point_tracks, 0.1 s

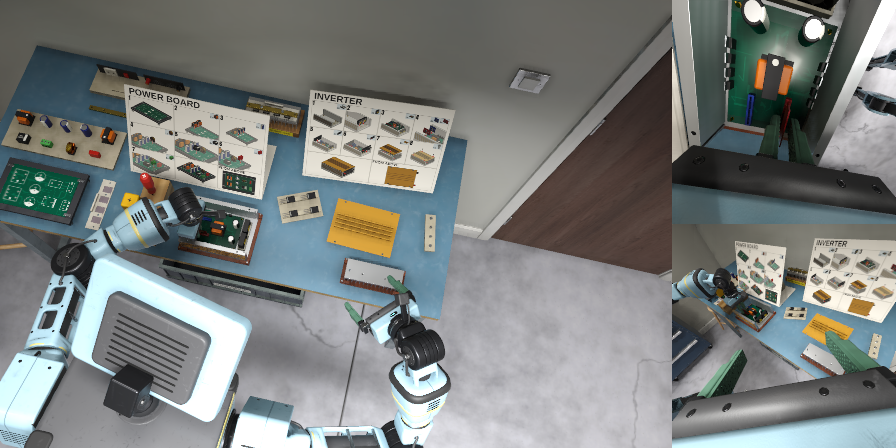R 81 165 1395, -47 -47 75, 84 -49 22, 110. L -413 20 1771, -7 34 94, -21 91 -35, 13. Base. Camera 1738, 6 -34 -94
0: (398.1, 323.8, 1.305)
1: (346.5, 308.1, 1.380)
2: (392.5, 279.1, 1.409)
10: (189.6, 215.4, 1.659)
11: (194.4, 234.9, 1.766)
12: (197.6, 224.6, 1.777)
base: (0.000, 0.000, 0.000)

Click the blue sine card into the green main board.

0: (398.1, 323.8, 1.305)
1: (346.5, 308.1, 1.380)
2: (392.5, 279.1, 1.410)
10: (189.4, 214.8, 1.655)
11: (194.2, 234.4, 1.761)
12: (197.4, 224.1, 1.773)
